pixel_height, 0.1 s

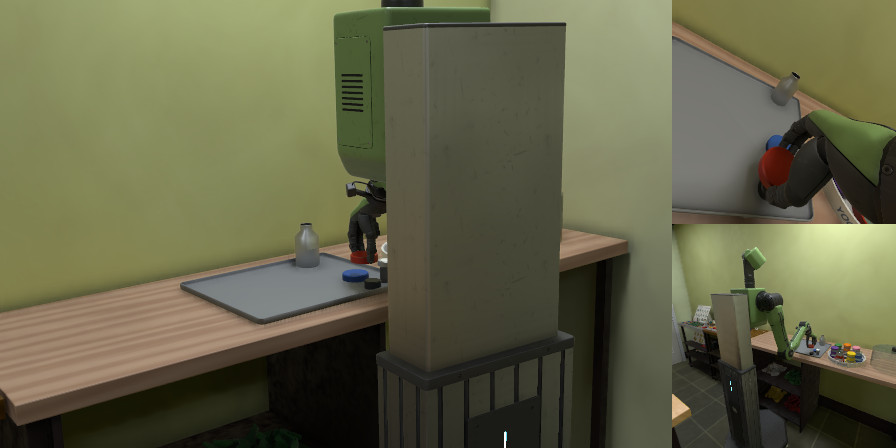R 48 415 1657, 0 100 0, -34 0 94, 53, tips 15 13 124, 24 81 125, 6 81 125, -10 41 57. Base. Camera 496, -1 21 98, 100 3 0

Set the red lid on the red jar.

R380245092500518499485t501523496i499489498m500489498r500501498 B500500500
